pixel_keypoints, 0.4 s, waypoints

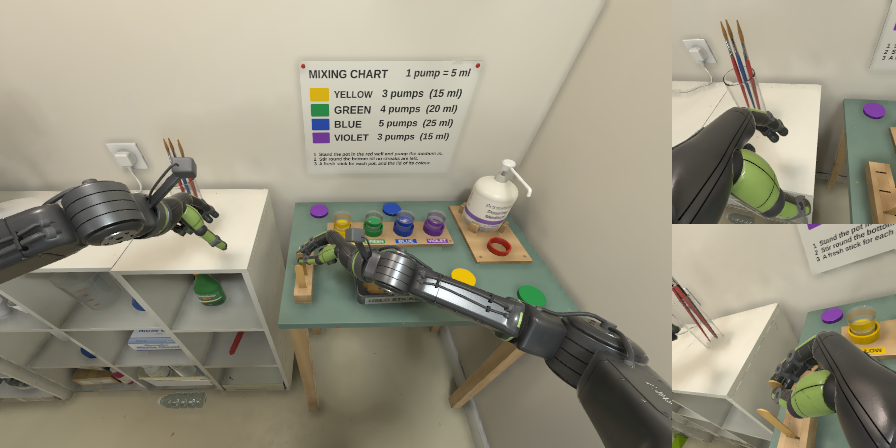R -74 75 612, -87 36 34, 1 -68 73, 0, tips 15 40 124, 23 53 125, 6 53 126, -10 40 65, -21 39 59. L -245 11 550, 40 49 78, 51 59 -63, 80, tips 15 1 124, 24 -94 125, 6 -94 125, -10 -40 66, -21 -39 60. Base. Head 0 43. Camera 578, 0 -73 -68

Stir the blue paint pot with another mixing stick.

R515500451464535454466525455t501513495i499494498m500492496r500500496l501501496 L326457499386532496374485503t500500500i500500500m500500500r500500500l501500499 B500500500
